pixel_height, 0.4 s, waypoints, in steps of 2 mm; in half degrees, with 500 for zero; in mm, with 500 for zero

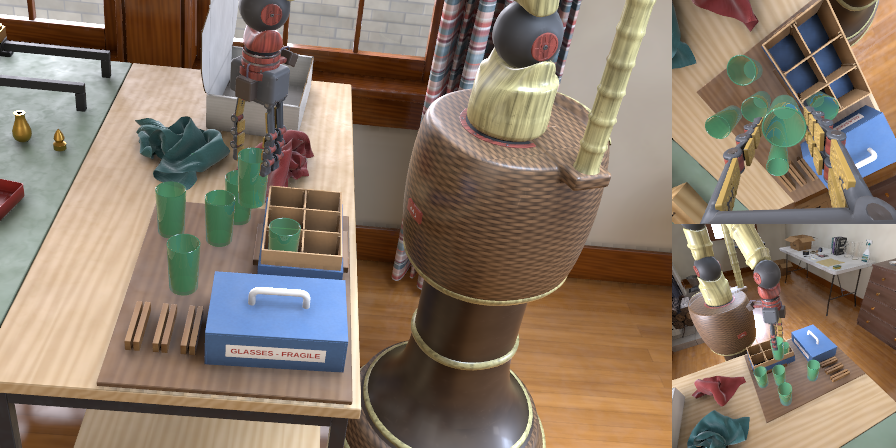R -68 747 1270, -1 100 0, 85 1 -53, 56. Camera 1729, 6 57 82, 99 -11 0

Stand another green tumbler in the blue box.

R288164480500498498497
